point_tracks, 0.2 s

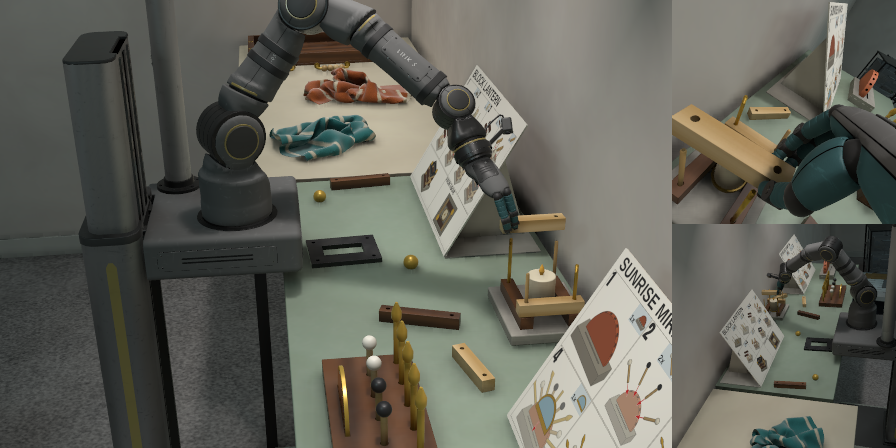R 292 -4 1596, 36 84 41, 11 40 -91, 17, tips 13 24 104, 17 53 105, 3 54 105. Base. Camera 836, -3 -91 -42
0: (487.1, 158.9, 1.547)
1: (505.1, 216.2, 1.613)
2: (511.1, 224.8, 1.579)
3: (0.013, 0.024, 0.104)
4: (0.017, 0.053, 0.105)
5: (0.003, 0.054, 0.105)
base: (0.000, 0.000, 0.000)

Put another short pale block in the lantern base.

0: (491.9, 159.4, 1.551)
1: (507.7, 219.7, 1.609)
2: (511.1, 224.8, 1.589)
3: (0.013, 0.043, 0.097)
4: (0.017, 0.041, 0.101)
5: (0.004, 0.046, 0.102)
